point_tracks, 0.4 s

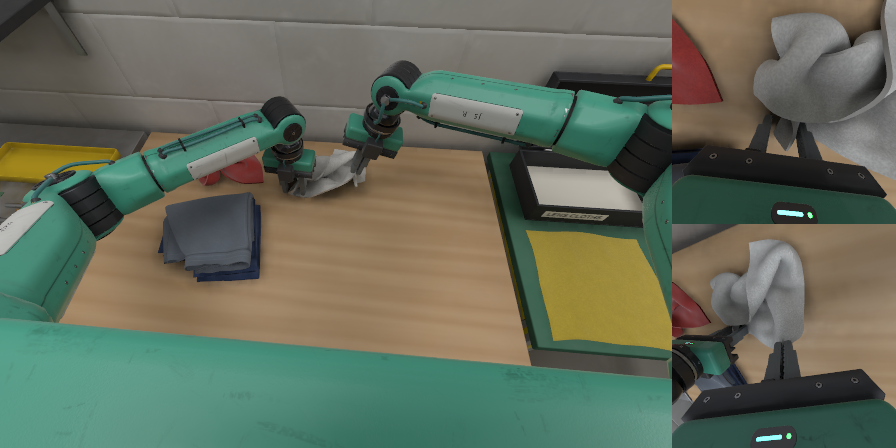R 47 -127 711, -27 50 82, 96 22 18, 2. L -105 -89 795, 0 54 84, 98 15 -9, 35. Base. Head 5 57. Camera 1438, 0 -54 -84
0: (376.4, 126.3, 0.612)
1: (351.4, 165.2, 0.709)
2: (360.9, 167.7, 0.713)
10: (287.5, 152.7, 0.694)
11: (303.9, 189.0, 0.793)
12: (282.7, 186.0, 0.798)
base: (0.000, 0.000, 0.000)
head: (0.086, 0.996)

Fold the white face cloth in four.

0: (376.4, 126.3, 0.612)
1: (351.9, 165.3, 0.709)
2: (360.3, 167.6, 0.713)
10: (287.6, 153.7, 0.697)
11: (304.0, 189.8, 0.795)
12: (282.8, 186.8, 0.800)
